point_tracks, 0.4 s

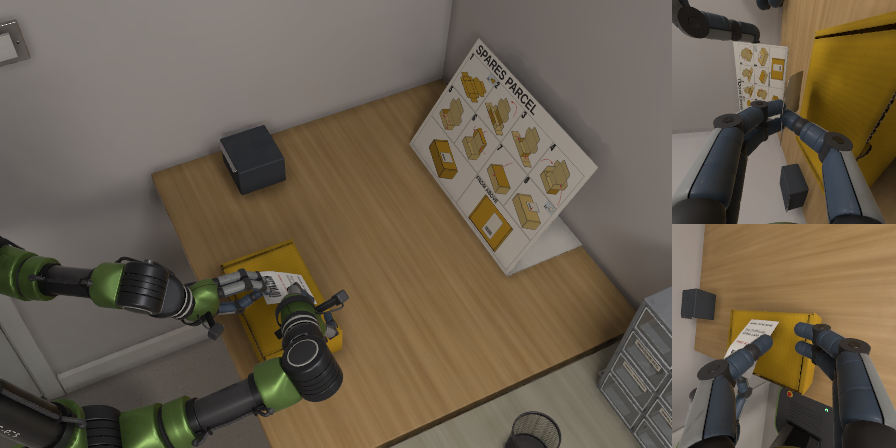R -36 152 1400, 17 -1 98, 56 82 -9, 23, tips 0 -21 145, 12 20 146, -12 19 146. L -137 119 1457, 88 -16 46, -23 69 68, 0, tips 0 4 144, 12 -7 146, -12 -6 146. Base. Camera 2121, 0 -63 -78
0: (299.8, 318.6, 1.282)
1: (307.7, 299.7, 1.402)
2: (321.6, 320.3, 1.398)
3: (0.000, -0.021, 0.145)
4: (0.012, 0.020, 0.146)
5: (-0.012, 0.019, 0.146)
10: (197.0, 301.6, 1.403)
11: (258.9, 291.9, 1.464)
12: (260.7, 284.9, 1.450)
13: (0.000, 0.004, 0.144)
14: (0.012, -0.007, 0.146)
15: (-0.012, -0.006, 0.146)
base: (0.000, 0.000, 0.000)

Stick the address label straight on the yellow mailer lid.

0: (298.0, 307.3, 1.308)
1: (302.8, 288.4, 1.428)
2: (316.6, 308.7, 1.426)
5: (-0.012, 0.020, 0.146)
10: (198.1, 307.5, 1.418)
11: (259.1, 297.9, 1.480)
12: (261.0, 291.1, 1.467)
13: (0.000, -0.022, 0.128)
14: (0.012, 0.015, 0.133)
15: (-0.012, 0.019, 0.131)
